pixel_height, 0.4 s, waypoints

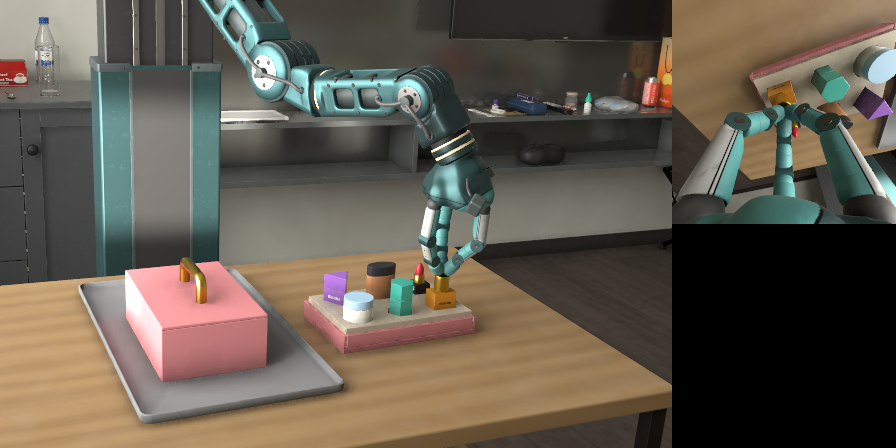R 173 417 1206, -9 99 6, -92 -10 39, 0, tips 0 -8 153, 7 4 153, -8 5 153. Base. Camera 514, 1 29 96, 100 -5 0

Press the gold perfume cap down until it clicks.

R435279069503500503499t500511494i485491491m514492491 B500500500
